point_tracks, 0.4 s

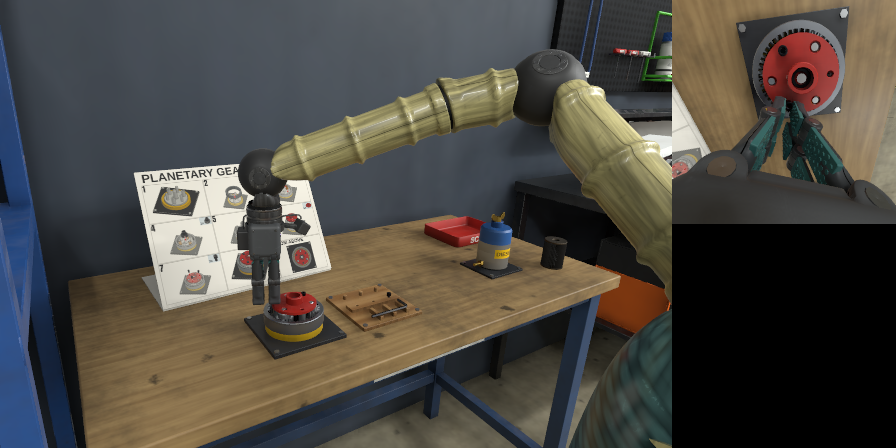R -132 131 863, -2 95 31, 14 31 -94, 9. Base. Camera 473, 3 -95 -31
0: (263.9, 232.4, 0.827)
1: (265.5, 288.7, 0.877)
2: (265.4, 295.6, 0.850)
base: (0.000, 0.000, 0.000)

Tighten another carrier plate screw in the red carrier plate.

0: (266.1, 229.5, 0.839)
1: (271.1, 286.6, 0.884)
2: (264.2, 290.4, 0.868)
